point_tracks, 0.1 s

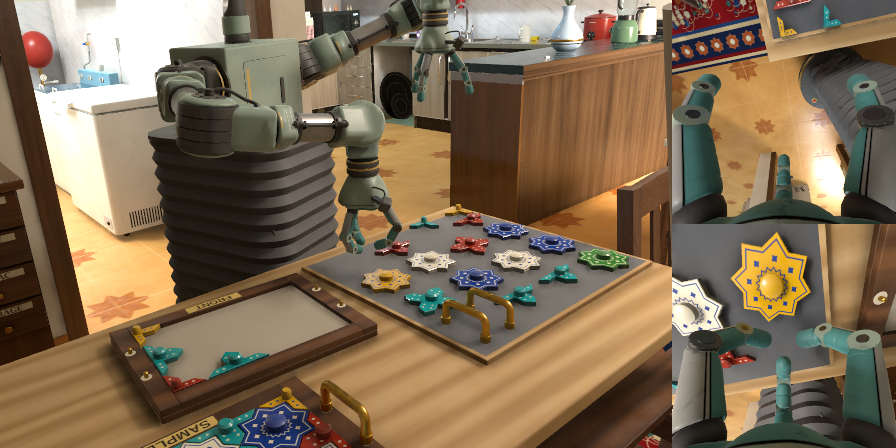R 57 48 1151, 5 94 34, -99 0 14, 31, tips 0 -24 132, 20 12 132, -20 11 133. L 239 -322 1447, 5 94 34, -53 32 -79, 142, tips 0 82 147, 71 -41 147, -71 -41 147. Base. Camera 507, -6 -94 -34
0: (362.6, 188.0, 1.110)
1: (378.1, 247.8, 1.148)
2: (351.7, 247.7, 1.155)
3: (0.000, -0.024, 0.132)
4: (0.020, 0.012, 0.132)
5: (-0.020, 0.011, 0.133)
10: (434.2, 38.0, 1.405)
11: (420.1, 94.9, 1.383)
12: (446.8, 85.2, 1.510)
13: (0.000, 0.082, 0.147)
14: (0.071, -0.041, 0.147)
15: (-0.071, -0.041, 0.147)
base: (0.000, 0.000, 0.000)

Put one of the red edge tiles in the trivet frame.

0: (378.6, 179.4, 1.159)
1: (392.5, 235.1, 1.206)
2: (368.5, 238.7, 1.195)
4: (0.020, 0.011, 0.132)
5: (-0.020, 0.011, 0.132)
